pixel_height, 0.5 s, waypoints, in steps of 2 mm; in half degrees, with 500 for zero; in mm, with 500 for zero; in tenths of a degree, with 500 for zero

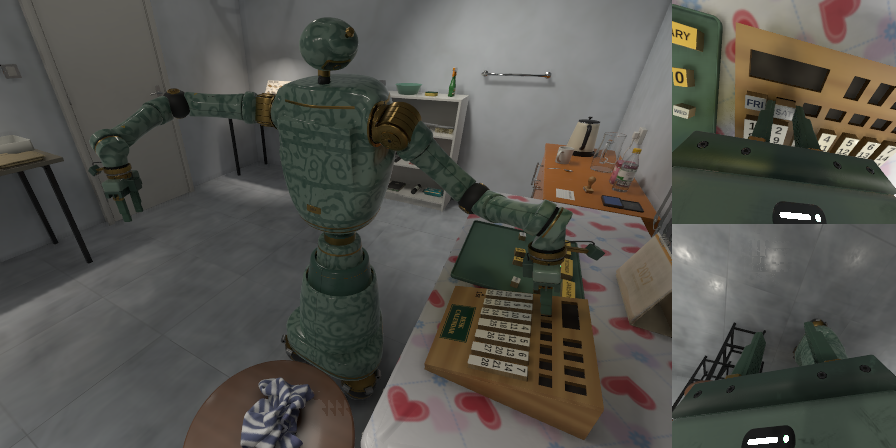R -631 445 890, 0 100 0, -1 0 100, 55. L 481 520 560, 21 97 -13, -51 -1 -86, 26. Base. Camera 1369, 0 48 88, 100 1 0

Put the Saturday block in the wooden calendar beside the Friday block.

R132212462500499500500 L545307420500500499490 B500500500
